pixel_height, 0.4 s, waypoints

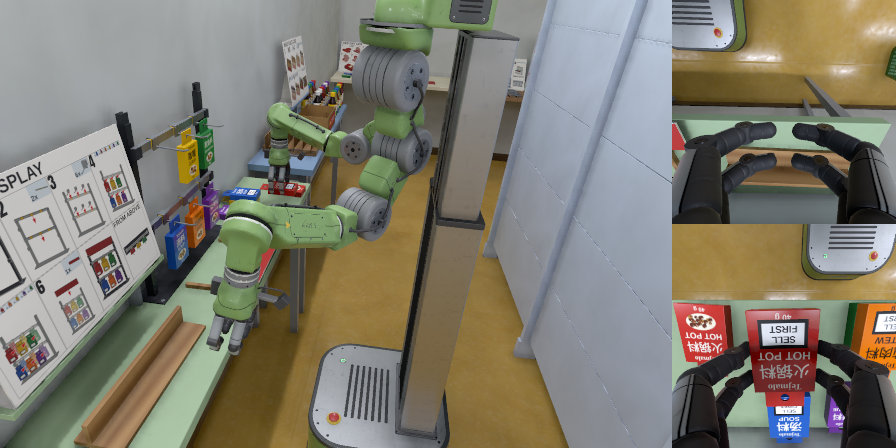R -169 621 1452, 0 100 1, -11 1 -99, 65, tips 19 -40 146, 18 41 146, -18 41 146, -18 -41 147. L -164 586 621, -17 99 2, -14 0 -99, 15, tips 18 15 130, 18 -15 131, -18 -15 131, -18 16 131. Base. Camera 698, 3 47 88, 100 -6 0

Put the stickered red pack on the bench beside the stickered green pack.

R278200024499499500485t500515498i500480497m500480497r500520497 L230340112500500500499t500500500i500500500m500500500r500500500 B500500500
